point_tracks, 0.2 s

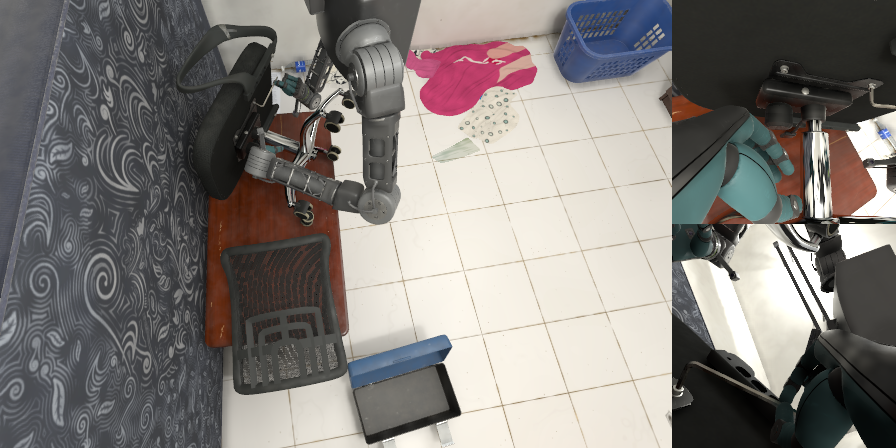R -218 -502 1365, -81 -22 -54, 48 27 -83, 0, tips 18 38 106, 19 51 109, 7 45 63, -10 43 56. L -201 -248 1302, 52 -33 79, 83 -3 -56, 22, tips 15 -28 124, 21 -66 126, 4 -66 125, -12 -66 122. Base. Camera 1839, 1 -34 -94
0: (302.0, 93.2, 1.430)
1: (271.6, 79.6, 1.374)
2: (273.6, 79.4, 1.357)
3: (0.018, 0.038, 0.106)
4: (0.019, 0.051, 0.109)
5: (0.007, 0.045, 0.063)
6: (-0.010, 0.043, 0.056)
10: (249.9, 155.6, 1.208)
11: (279.7, 147.7, 1.291)
12: (270.3, 149.4, 1.314)
13: (0.015, -0.028, 0.124)
14: (0.021, -0.066, 0.126)
15: (0.004, -0.066, 0.125)
16: (-0.012, -0.066, 0.122)
base: (0.000, 0.000, 0.000)

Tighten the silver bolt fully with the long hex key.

0: (302.2, 93.2, 1.429)
1: (271.7, 79.6, 1.373)
2: (273.7, 79.4, 1.356)
3: (0.021, 0.056, 0.093)
4: (0.022, 0.036, 0.098)
5: (0.007, 0.045, 0.064)
10: (250.0, 155.5, 1.208)
11: (279.7, 147.7, 1.291)
12: (270.3, 149.4, 1.314)
15: (0.004, -0.066, 0.124)
